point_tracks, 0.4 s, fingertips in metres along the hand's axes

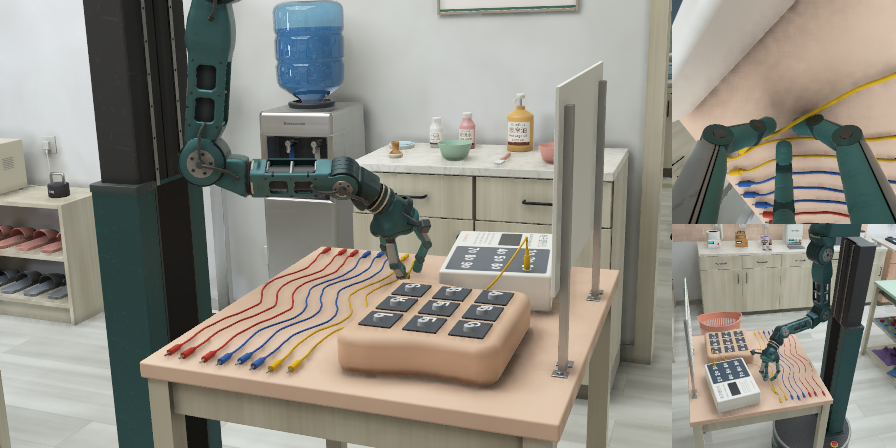R 143 90 1780, 27 86 43, -95 31 -3, 20, tips 0 -18 153, 16 9 153, -16 9 153. Base. Camera 552, -4 -97 -24
0: (391.8, 216.1, 1.728)
1: (415.9, 264.6, 1.781)
2: (396.8, 270.9, 1.780)
3 thumb: (0.000, -0.018, 0.153)
4 index: (0.016, 0.009, 0.153)
5 middle: (-0.016, 0.009, 0.153)
base: (0.000, 0.000, 0.000)

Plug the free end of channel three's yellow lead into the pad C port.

0: (391.4, 197.3, 1.720)
1: (415.6, 246.7, 1.771)
2: (396.1, 253.1, 1.770)
4 index: (0.016, 0.009, 0.152)
5 middle: (-0.016, 0.009, 0.152)
